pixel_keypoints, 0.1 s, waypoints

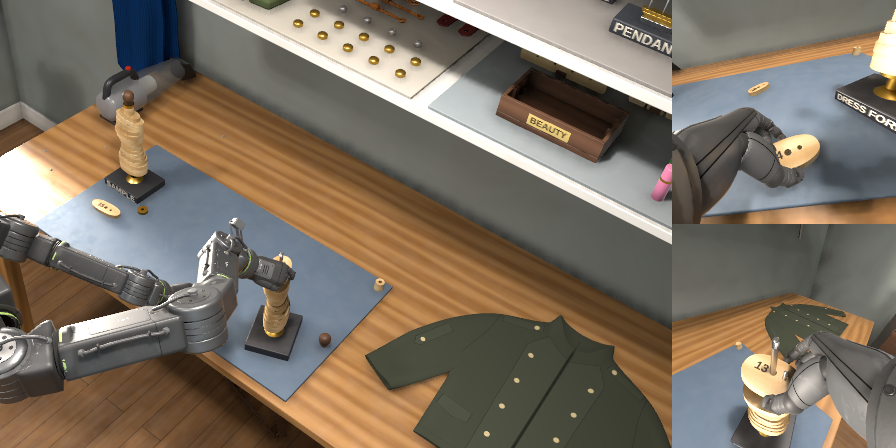R -130 112 1804, 6 24 97, 97 23 -12, 31, tips 14 9 104, 13 68 105, 6 38 52, -9 36 47, -18 35 43. L -343 218 1986, 37 77 52, -33 63 -70, 27, tips 13 -13 105, 13 -69 106, 5 -37 63, -8 -34 55, -18 -33 50. Base. Camera 1596, 11 -71 -70

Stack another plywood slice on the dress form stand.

R433567507432578506448584507t499515498i501486499m500500500r501499500l501499501 L337578500357639503364625498t500495499i500503500m500500500r500500501l501500500 B499500499
